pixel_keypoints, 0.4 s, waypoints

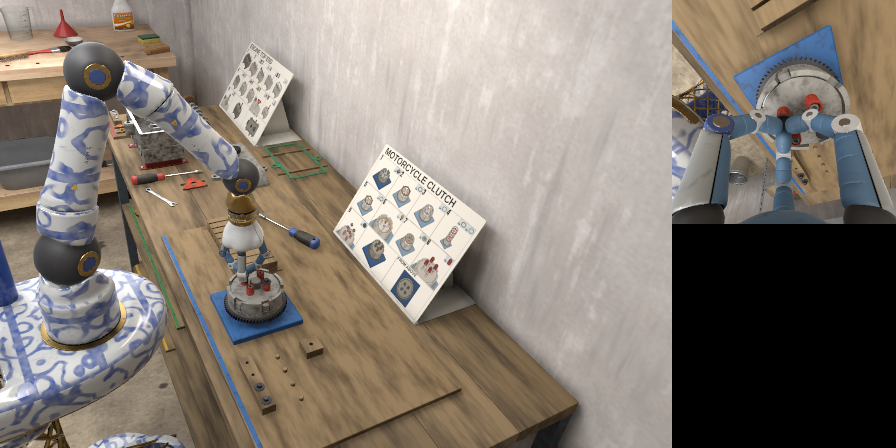R -208 114 1246, -7 83 55, 89 30 -35, 4, tips 0 -11 132, 10 5 133, -8 4 133. Base. Camera 919, 7 -83 -56

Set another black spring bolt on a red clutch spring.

R406509502407568508408581495t500515487i480488482m519488481 B500500500
